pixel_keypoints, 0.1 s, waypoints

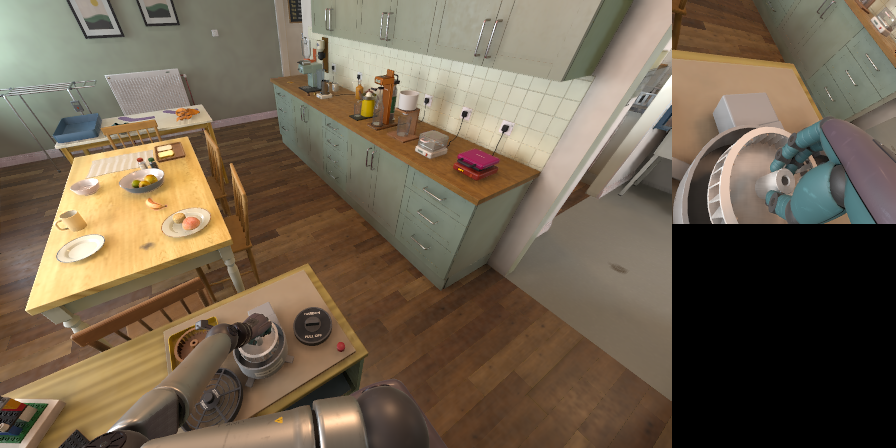R -259 371 877, 0 76 65, 34 -61 72, 17, tips 15 29 124, 24 60 125, 7 61 125, -10 43 55, -22 42 50. Base. Camera 1765, 0 -76 -65

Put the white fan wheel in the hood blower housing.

R414638502419671508423661496t502525491i498488495m499487494r500500500l500500500 B500500500
